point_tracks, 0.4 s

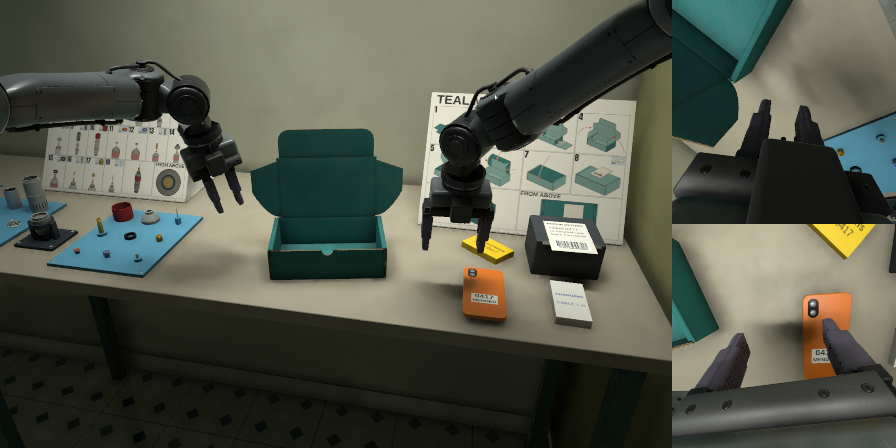R 207 32 913, 3 78 63, 99 5 -10, 84. L -208 -44 995, 20 80 56, -87 41 -27, 31. Base. Camera 543, -2 -89 -46
0: (460.3, 185.1, 0.837)
1: (422.1, 239.4, 0.918)
2: (482.0, 242.4, 0.907)
10: (205.8, 144.7, 0.928)
11: (214.8, 205.2, 0.988)
12: (239.2, 194.9, 1.002)
base: (0.000, 0.000, 0.000)

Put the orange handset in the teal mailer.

0: (494.9, 201.9, 0.828)
1: (452.9, 261.9, 0.895)
2: (520.3, 268.8, 0.872)
10: (195.1, 138.8, 0.949)
11: (214.6, 201.0, 0.990)
12: (235.0, 187.2, 1.014)
